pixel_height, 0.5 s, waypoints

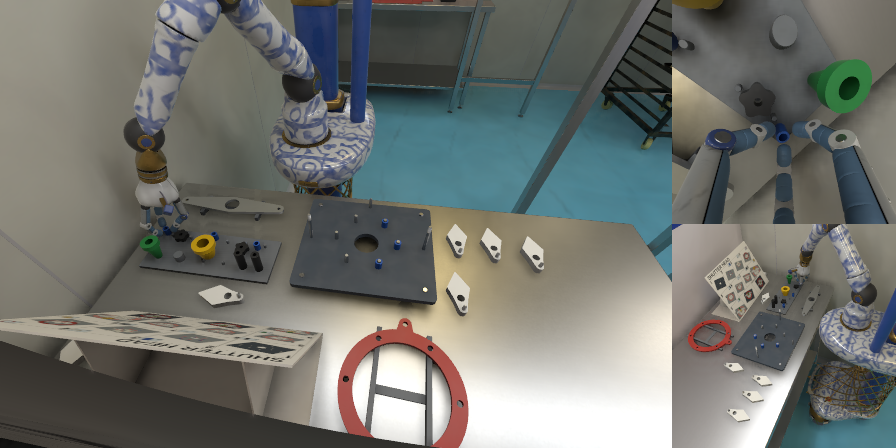R -452 584 538, -19 97 -15, -97 -20 -12, 24, tips 0 -20 146, 17 10 147, -17 10 147. Base. Camera 620, -1 73 68, 100 1 0

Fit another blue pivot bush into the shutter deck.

R165227030500500500494t500503501i496499500m503498500 B500500500
